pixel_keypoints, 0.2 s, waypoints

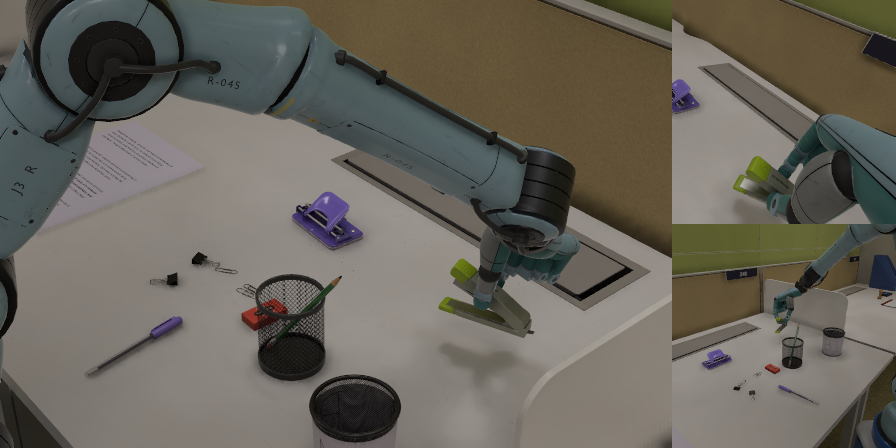R 182 76 1294, -23 74 64, 52 -46 72, 7, tips 18 37 147, 19 71 149, 7 53 75, -12 52 67, -26 49 61. Camera 1609, 0 -84 -54

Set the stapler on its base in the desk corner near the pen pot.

R705534508667651509674638505t502520494i503481493m500500500r500500500l501500501
